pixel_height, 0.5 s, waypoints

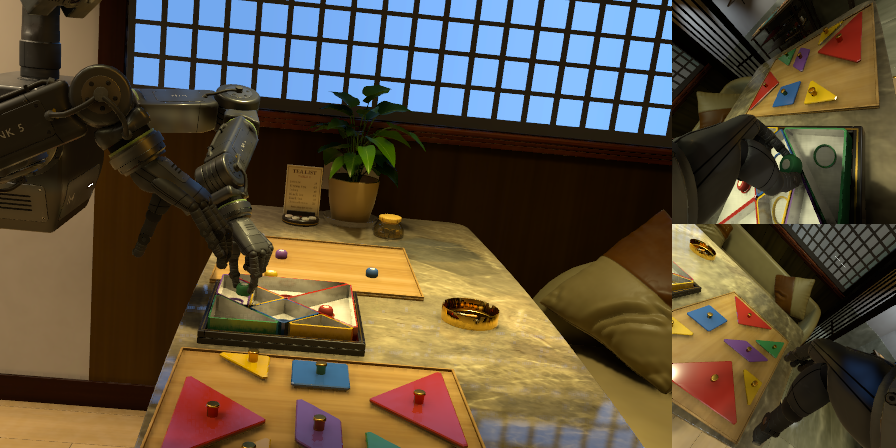R -157 276 935, 0 100 0, 100 0 2, 81, tips 13 -10 103, 18 89 104, 3 90 105, -11 90 102, -24 88 86. L -117 455 1377, 0 100 0, -76 0 65, 14, tips 13 -19 105, 12 -55 106, 6 -38 52, -9 -35 47, -18 -35 42. Base. Camera 539, 2 23 97, 100 -10 0

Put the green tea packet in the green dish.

R180252263500500500500 L232306053500502500486t500489497i501511497m500500501r500500500l501501501 B500500500
